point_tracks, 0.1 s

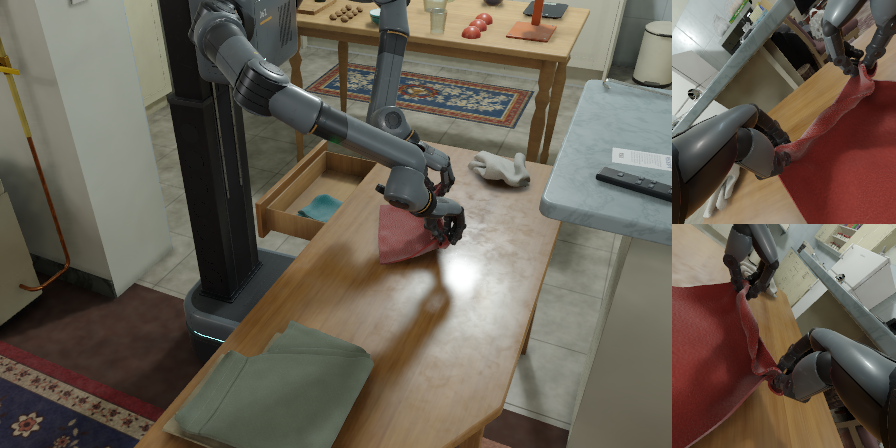R 249 28 1469, 17 80 58, 81 -45 37, 0, tips 19 43 121, 25 61 125, 6 58 125, -13 52 121. L 256 -84 1622, 18 79 58, -93 -4 35, 1, tips 14 -42 121, 25 -60 125, 6 -60 125, -13 -52 121. Base. Camera 1657, -1 -82 -57
0: (437.9, 192.6, 1.400)
1: (438.7, 237.1, 1.466)
2: (445.2, 233.2, 1.473)
3: (0.019, 0.043, 0.121)
4: (0.025, 0.061, 0.125)
5: (0.006, 0.058, 0.125)
6: (-0.013, 0.052, 0.121)
10: (430.2, 150.1, 1.552)
11: (430.5, 190.2, 1.625)
12: (438.8, 190.5, 1.618)
13: (0.014, -0.042, 0.121)
14: (0.025, -0.060, 0.125)
15: (0.006, -0.060, 0.125)
16: (-0.013, -0.052, 0.121)
base: (0.000, 0.000, 0.000)

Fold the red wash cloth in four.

0: (436.2, 192.6, 1.401)
1: (437.7, 236.9, 1.467)
2: (444.2, 232.9, 1.474)
3: (0.021, 0.068, 0.108)
4: (0.023, 0.039, 0.116)
5: (0.006, 0.047, 0.120)
10: (429.1, 149.5, 1.552)
11: (429.8, 189.6, 1.625)
12: (437.5, 189.8, 1.618)
13: (0.021, -0.067, 0.109)
14: (0.023, -0.038, 0.116)
15: (0.006, -0.049, 0.120)
16: (-0.013, -0.052, 0.120)
